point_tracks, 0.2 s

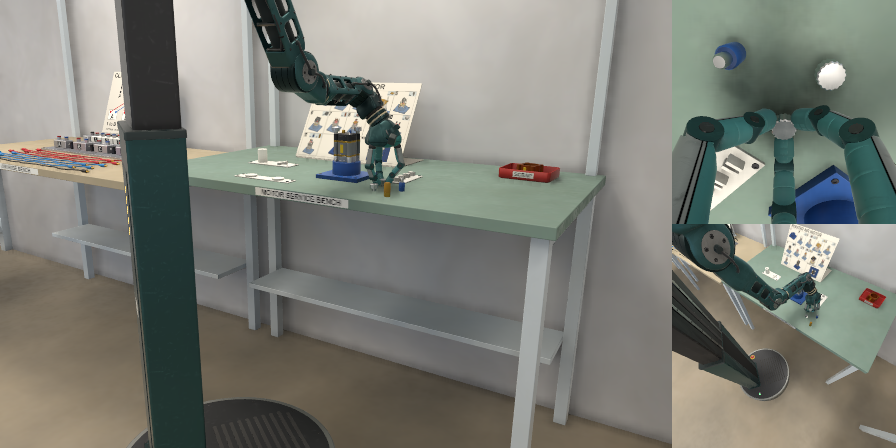R 127 -122 1562, 0 96 26, -94 -9 33, 15, tips 0 -16 151, 14 8 152, -13 8 152. Base. Camera 1166, 0 -96 -26
0: (382.2, 134.3, 1.530)
1: (387.6, 178.8, 1.556)
2: (375.1, 178.0, 1.568)
3: (0.000, -0.016, 0.151)
4: (0.014, 0.008, 0.152)
5: (-0.013, 0.008, 0.152)
base: (0.000, 0.000, 0.000)

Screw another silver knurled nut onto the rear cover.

0: (382.3, 128.3, 1.526)
1: (385.2, 172.9, 1.555)
2: (377.7, 172.5, 1.561)
3: (0.000, -0.006, 0.147)
4: (-0.001, 0.000, 0.143)
5: (0.001, 0.000, 0.143)
